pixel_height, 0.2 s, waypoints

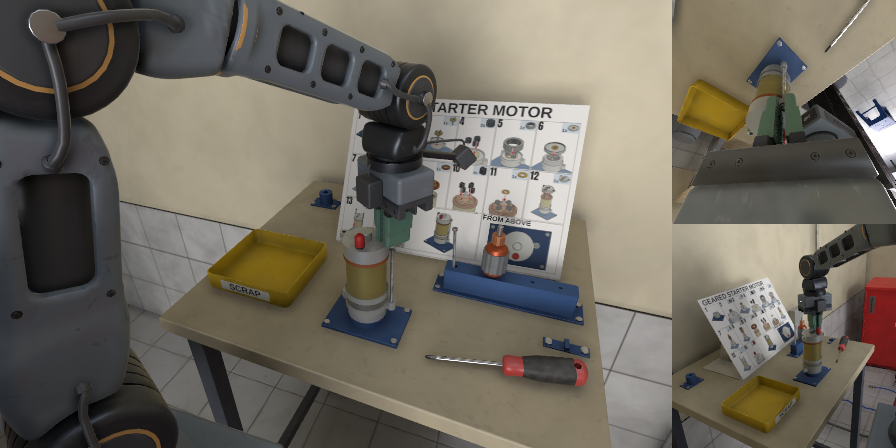R 62 303 476, 0 100 0, 48 0 -88, 7. Base. Camera 471, -3 51 86, 100 6 0

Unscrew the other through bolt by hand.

R391232168500498500493 B500500500
